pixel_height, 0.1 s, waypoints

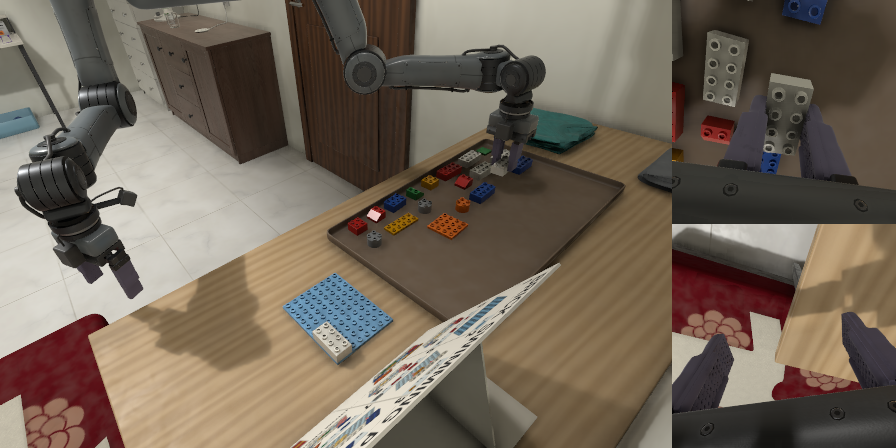R -441 482 494, 0 100 0, 91 1 -41, 94. L 376 493 845, 1 100 0, 69 -1 -72, 30. Base. Camera 560, -5 61 79, 100 7 0

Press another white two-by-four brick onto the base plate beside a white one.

R111280079500499500500 L499167076500487501492 B500500500
